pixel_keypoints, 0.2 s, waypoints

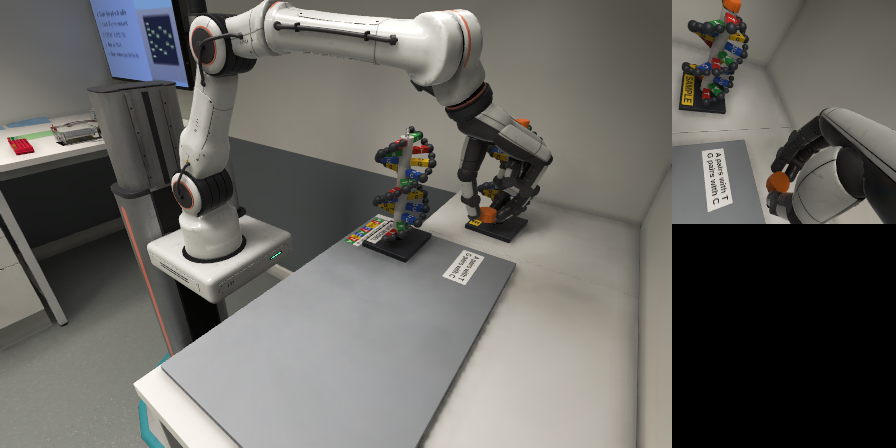R 271 -27 618, 0 88 48, 99 -7 11, 23, tips 21 44 176, 34 88 178, 8 88 177, -14 61 80, -31 59 72. Base. Camera 1373, -1 -88 -48

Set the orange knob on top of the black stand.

R661336508640438507651435514t502517495i499491498m500493497r500500500l501500501 B500500500
